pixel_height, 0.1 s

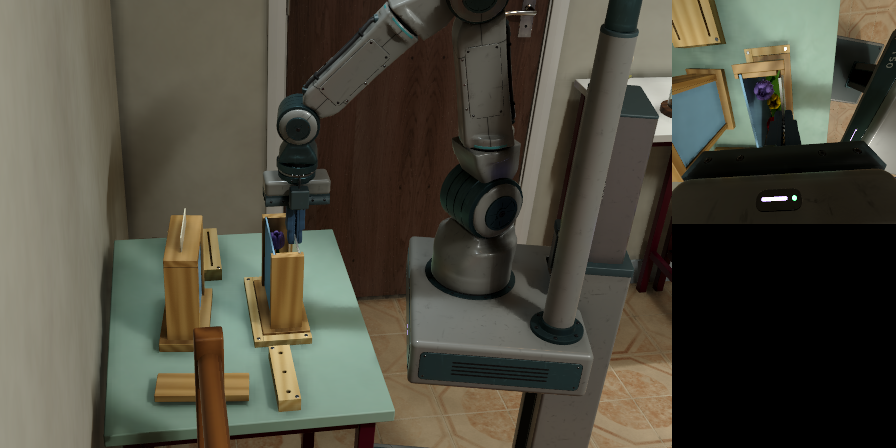R -33 829 1379, 0 100 0, 98 0 18, 2. Camera 993, 2 50 86, 100 -5 0

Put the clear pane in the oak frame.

R294234164500500500515
